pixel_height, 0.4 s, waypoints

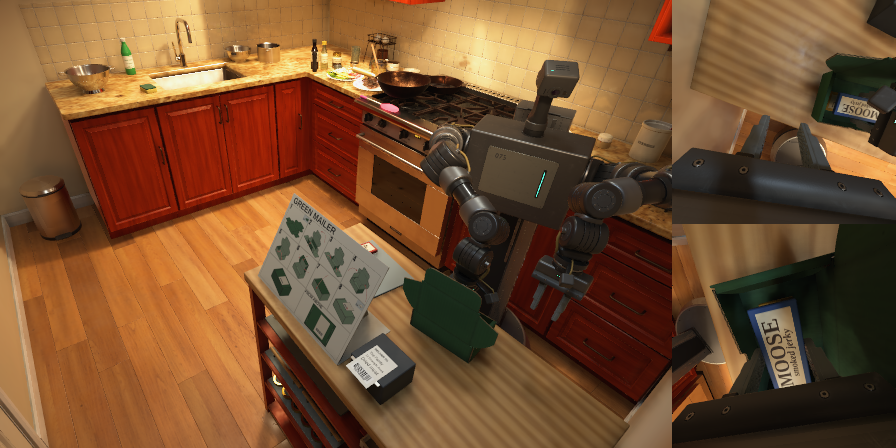R 355 855 779, 0 100 0, -69 0 -72, 54. L 521 727 680, -13 98 -13, -72 0 70, 40. Base. Camera 924, 2 58 81, 100 -3 0

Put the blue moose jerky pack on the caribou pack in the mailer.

R452321031500500500493 L545309197 B500500500
